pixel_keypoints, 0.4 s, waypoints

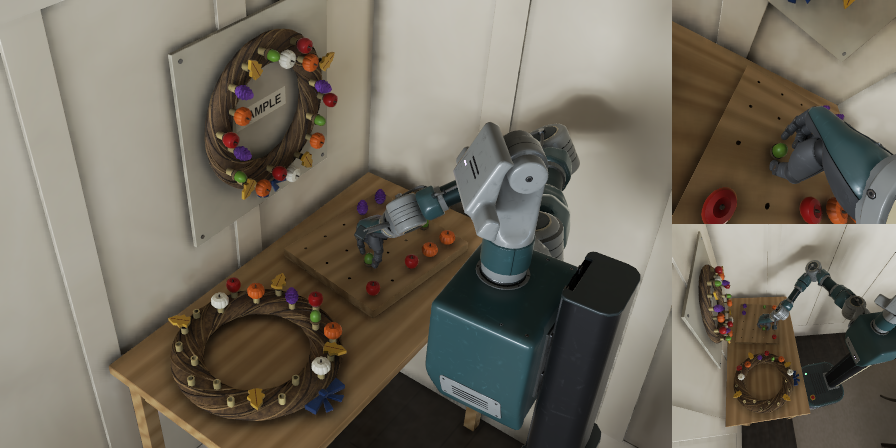R 77 76 1927, -3 77 63, -51 -56 66, 23, tips 15 21 125, 15 73 125, 6 43 74, -10 40 66, -22 39 60. Base. Camera 1317, 0 -78 -62

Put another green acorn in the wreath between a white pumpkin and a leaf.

R535487500535551502528541498t500508499i500488500m500500500r500500500l501500500 B500500500
